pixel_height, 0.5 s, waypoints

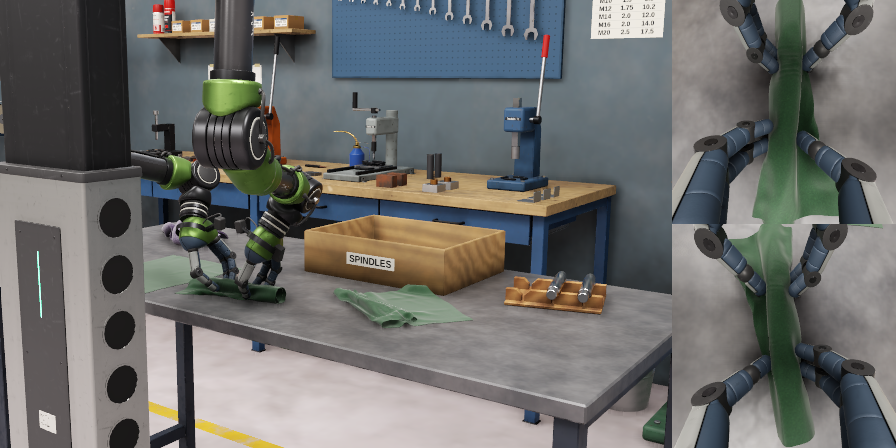R -170 436 1704, -24 89 38, 59 -18 79, 24, tips 0 -20 145, 12 20 146, -12 22 147. L -245 435 1760, 44 89 -12, -59 18 -79, 25, tips 0 21 146, 12 -20 146, -12 -21 147. Base. Camera 458, 0 17 99, 100 0 0

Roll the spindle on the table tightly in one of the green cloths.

R241292022500500500498t500500500i500499500m500498500 L208285022500500500498t500499499i500501500m500502499 B500500500
